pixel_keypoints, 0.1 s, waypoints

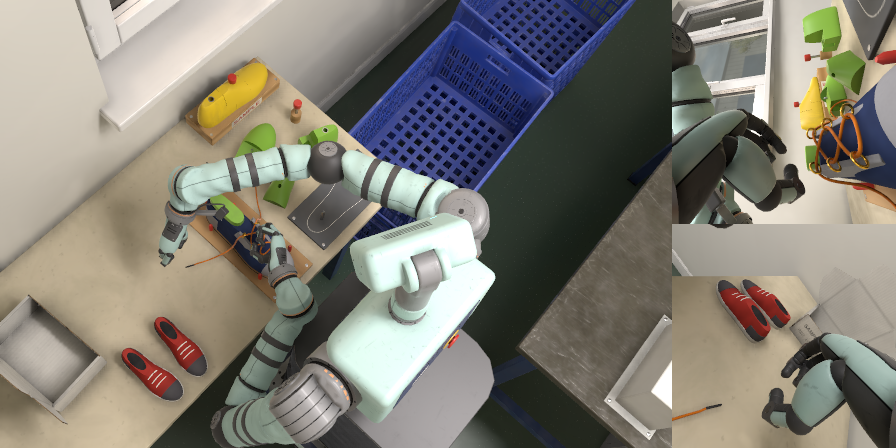R -359 63 1566, -13 35 93, -50 78 -36, 8, tips 15 25 91, 15 54 92, 6 36 62. L -188 32 1596, -80 -28 54, -30 95 5, 8, tips 14 -25 91, 15 -54 92, 6 -37 63. Base. Camera 2436, 12 -35 -93

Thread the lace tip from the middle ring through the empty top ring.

R336506485344528485338540487t500500500i500500500m500500500 L456543497413530497418509497t500500500i500500500m500500500 B500500500
